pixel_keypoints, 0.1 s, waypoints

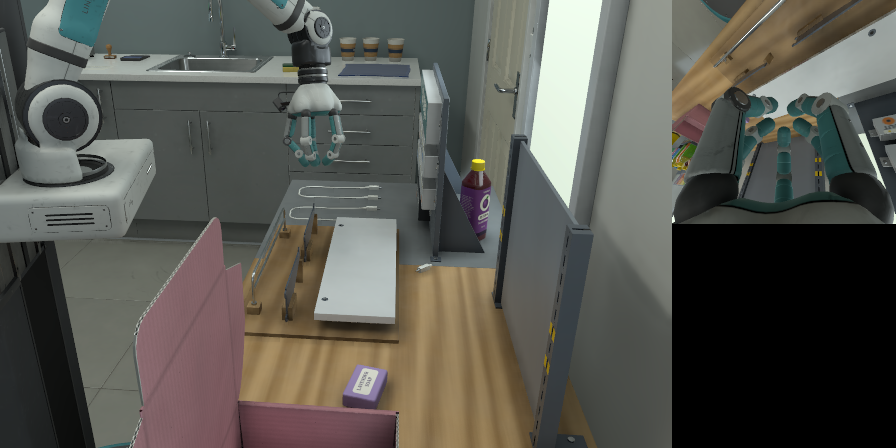R -35 -129 1240, 6 99 14, 100 -5 -6, 27, tips 0 -25 145, 19 -6 144, 11 16 144, -12 16 144, -19 -6 144. Base. Camera 628, 0 -92 -40

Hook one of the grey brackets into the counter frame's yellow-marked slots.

R478326529471414529490413525t500498502i507498503m504506503r496506503l493498503 B500500500
